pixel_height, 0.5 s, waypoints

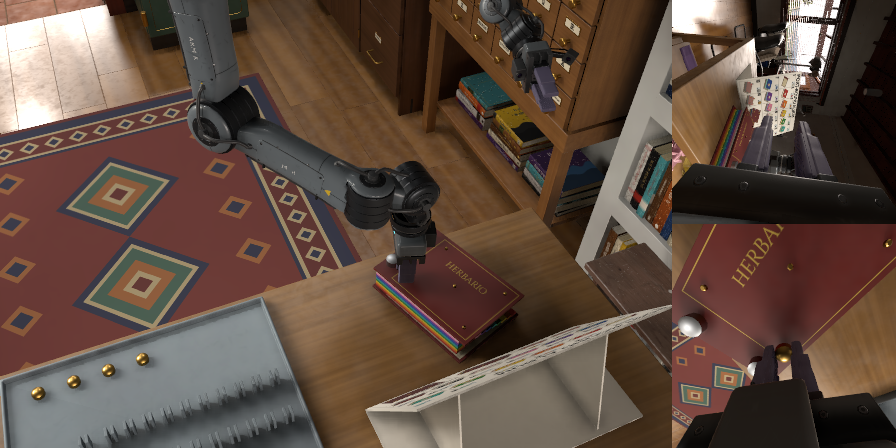R 110 996 805, 0 100 0, 4 0 -100, 20. L 407 855 1124, 9 8 -99, -9 -99 -9, 29. Base. Camera 1081, -1 73 68, 100 2 0

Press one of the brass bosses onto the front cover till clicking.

R404273073500500500480 L548098225500500500500 B500500500
